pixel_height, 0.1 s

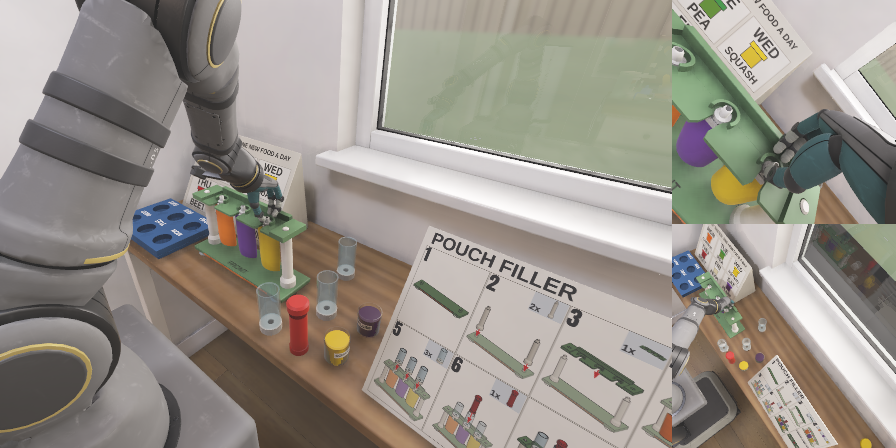R -138 354 635, 3 100 7, 50 -7 87, 17, tips 13 25 104, 18 55 105, 3 53 105. Base. Camera 532, 2 51 86, 100 -4 0

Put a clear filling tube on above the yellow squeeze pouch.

R266213178500500500499t500500500i500498500m500500500
